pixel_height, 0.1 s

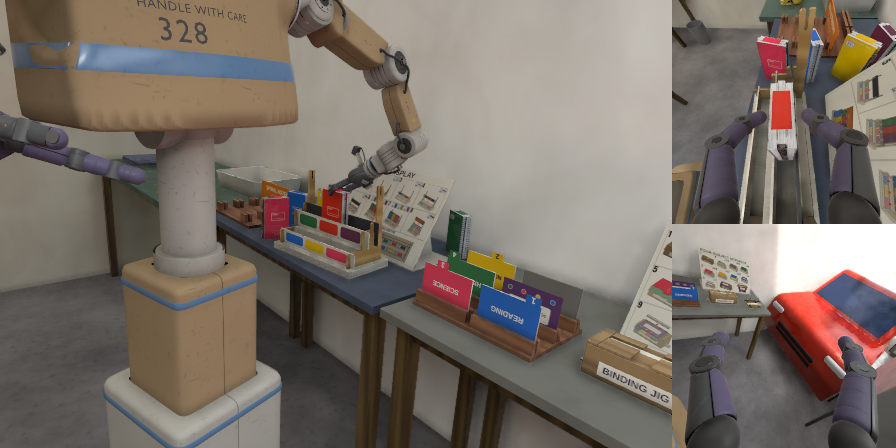R -201 69 407, 98 20 -6, 1 -35 -94, 126, tips 0 -74 146, 0 74 147. L 23 308 1435, -59 58 57, 70 1 71, 40, tips 0 29 146, 0 -28 146. Base. Camera 506, 1 28 96, 100 -5 0

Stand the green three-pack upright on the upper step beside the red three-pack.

R095158438 L342184221500499500505t500505500i500496500 B500500500
